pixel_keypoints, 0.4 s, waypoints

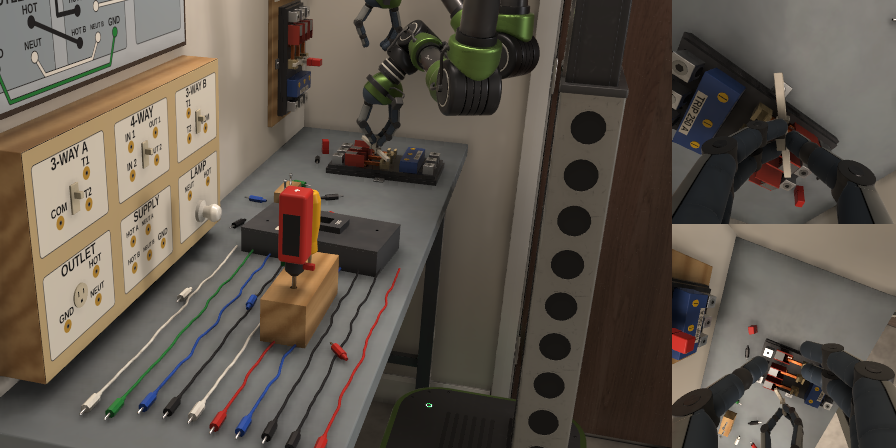R 96 -445 2067, -15 88 45, 97 5 23, 30, tips 0 -24 146, 12 23 147, -12 23 147. L 93 -198 1931, -10 86 51, -95 7 -30, 0, tips 0 9 145, 12 -5 147, -12 -9 146. Base. Camera 1492, 4 -93 -38

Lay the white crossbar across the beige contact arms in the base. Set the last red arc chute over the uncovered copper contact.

R544150510531222511551225501t500500500i500500500m500500500 L550292539547366533555367527t500492497i500503499m500510496 B500500500
